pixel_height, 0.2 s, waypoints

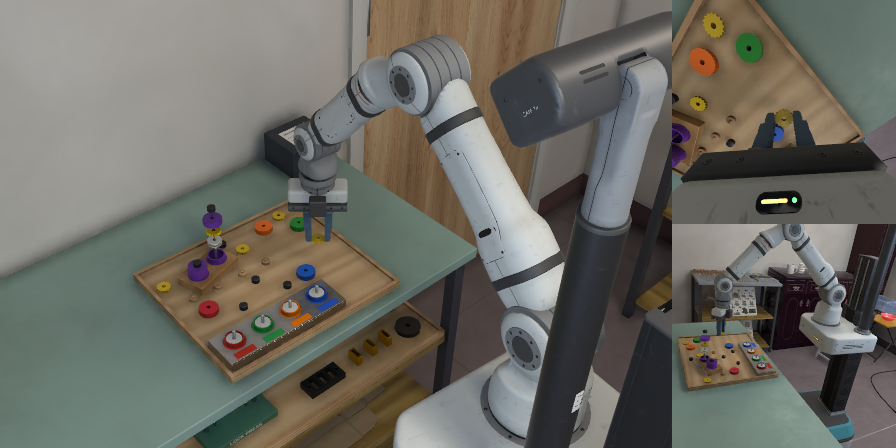R -30 1091 1325, 0 100 1, 100 0 0, 26. Base. Camera 1161, 0 63 78, 100 0 0

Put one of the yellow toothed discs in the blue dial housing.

R317245076499517500494
